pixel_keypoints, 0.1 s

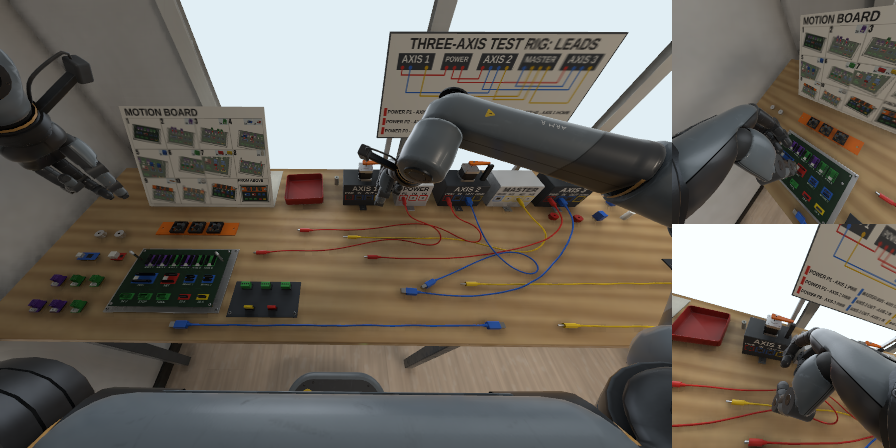R 106 -70 549, -25 59 77, 33 -70 64, 11, tips 17 28 107, 26 65 109, 6 44 75, -13 40 67. L -398 -62 401, 25 62 75, 88 18 -44, 20, tips 16 -28 124, 25 -65 124, 6 -65 124, -13 -41 66. Base. Camera 558, 0 -62 -78

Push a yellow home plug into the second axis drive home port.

R560429591539484582541476572t500500500i500500499m500500501r500500501 L194353500t500500500i500499500m500499500r500500500 B500500500
